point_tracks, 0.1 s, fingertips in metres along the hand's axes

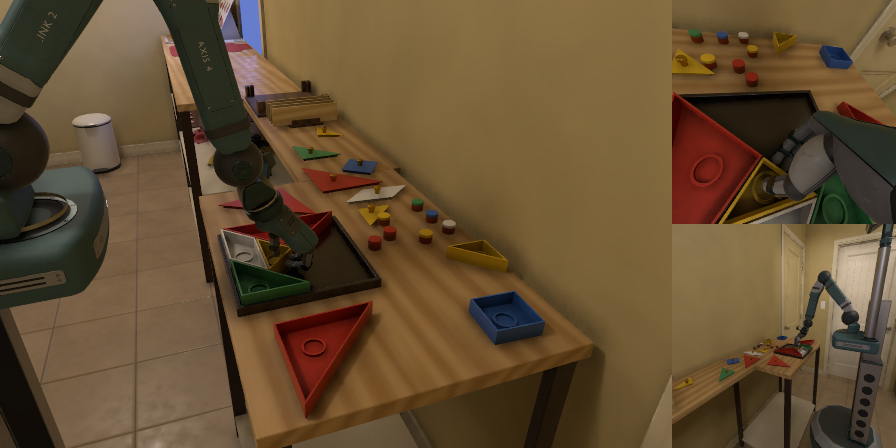R -84 66 934, -19 58 80, 88 46 -12, 17, tips 15 16 124, 20 47 121, 4 48 120. Base. Camera 532, -1 -88 -48
0: (298.6, 221.0, 0.838)
1: (281.6, 253.7, 0.936)
2: (298.9, 262.9, 0.931)
3 thumb: (0.015, 0.016, 0.124)
4 index: (0.020, 0.047, 0.121)
5 middle: (0.004, 0.048, 0.120)
base: (0.000, 0.000, 0.000)

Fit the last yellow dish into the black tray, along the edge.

0: (298.8, 212.9, 0.830)
1: (281.8, 246.8, 0.928)
2: (299.0, 256.0, 0.924)
